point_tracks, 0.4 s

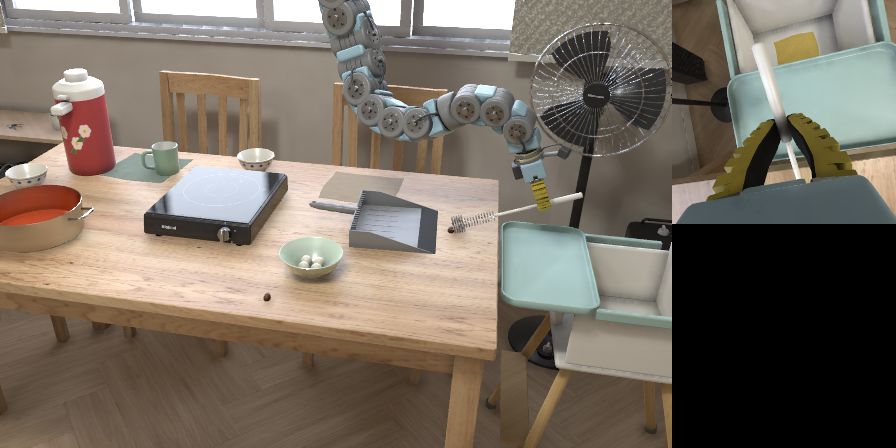R 523 -47 1653, 38 85 37, -16 45 -88, 10. Base. Camera 819, 0 -89 -46
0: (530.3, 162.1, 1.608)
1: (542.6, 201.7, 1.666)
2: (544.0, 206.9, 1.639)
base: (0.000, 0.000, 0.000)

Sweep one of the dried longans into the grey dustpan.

0: (512.7, 160.9, 1.613)
1: (525.4, 200.9, 1.668)
2: (526.3, 205.0, 1.648)
